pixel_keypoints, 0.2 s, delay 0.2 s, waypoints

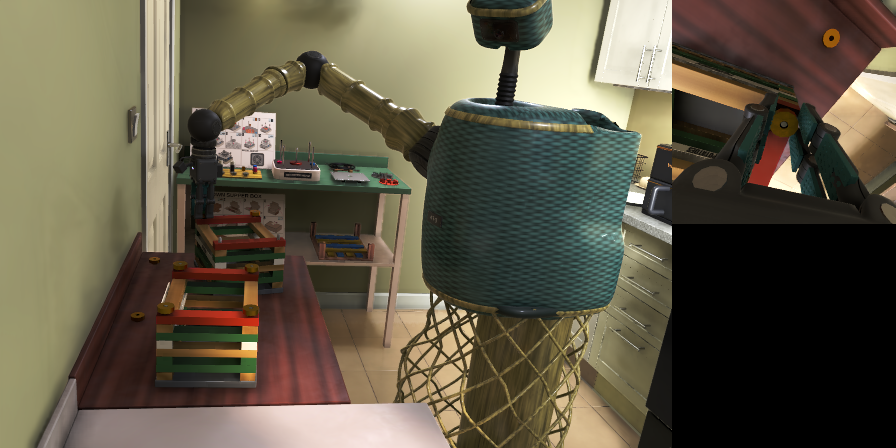R -366 -38 1625, -9 95 29, -45 -30 84, 26. Base. Camera 626, 9 -95 -29

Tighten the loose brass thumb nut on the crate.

R367414501364479506368478494 B500500500
